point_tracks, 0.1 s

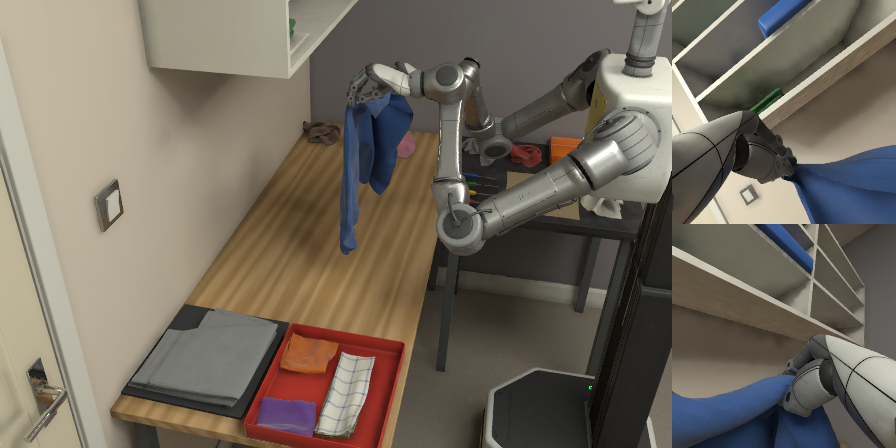R 124 -387 1945, -77 33 54, -25 -94 22, 0, tips 17 39 135, 25 54 136, 5 54 137, -12 51 131. L 47 -302 1651, -69 51 52, 68 70 22, 0, tips 18 -46 135, 27 -56 136, 8 -54 135, -11 -51 132. Base. Camera 1195, 0 -85 -53
0: (413.4, 68.5, 1.880)
1: (379.2, 90.7, 1.943)
2: (377.3, 84.4, 1.947)
3: (0.017, 0.039, 0.135)
4: (0.025, 0.054, 0.136)
5: (0.005, 0.054, 0.137)
6: (-0.012, 0.051, 0.131)
10: (390.5, 67.5, 1.588)
11: (357.1, 101.5, 1.653)
12: (351.5, 95.4, 1.648)
13: (0.018, -0.046, 0.135)
14: (0.027, -0.056, 0.136)
15: (0.008, -0.054, 0.135)
16: (-0.011, -0.051, 0.132)
base: (0.000, 0.000, 0.000)

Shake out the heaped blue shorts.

0: (413.5, 62.1, 1.864)
1: (379.4, 84.4, 1.930)
2: (377.5, 78.0, 1.933)
3: (0.024, 0.085, 0.110)
4: (0.017, 0.027, 0.121)
5: (0.005, 0.038, 0.127)
10: (391.0, 68.4, 1.580)
11: (357.4, 102.5, 1.645)
12: (351.8, 96.4, 1.640)
13: (0.024, -0.092, 0.108)
14: (0.018, -0.029, 0.122)
15: (0.006, -0.041, 0.128)
16: (-0.011, -0.051, 0.131)
